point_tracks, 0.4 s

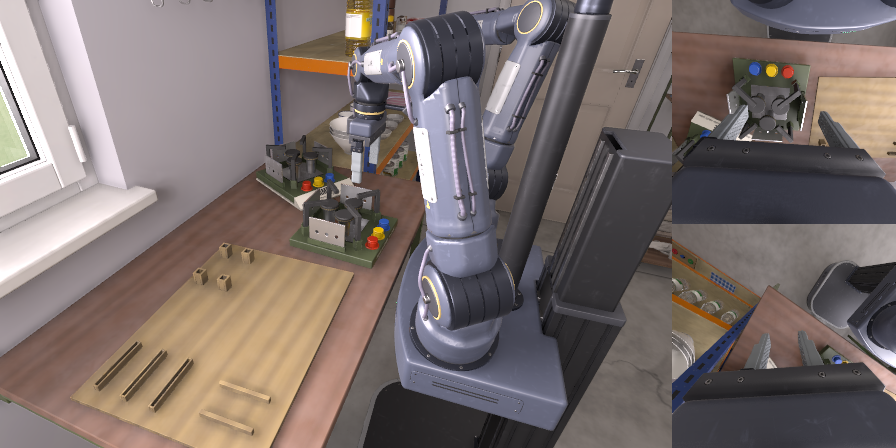R 295 -315 1178, -2 84 54, 29 52 -80, 40. L 68 -130 923, -2 84 54, -40 49 -77, 102. Base. Camera 1482, 2 -84 -54
0: (442.4, 72.9, 1.114)
1: (430.8, 112.6, 1.202)
2: (440.9, 118.8, 1.154)
10: (368.2, 114.9, 0.858)
11: (355.0, 177.1, 0.876)
12: (373.4, 156.7, 0.970)
base: (0.000, 0.000, 0.000)

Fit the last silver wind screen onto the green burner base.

10: (368.1, 114.9, 0.856)
11: (354.3, 177.9, 0.871)
12: (373.9, 156.2, 0.971)
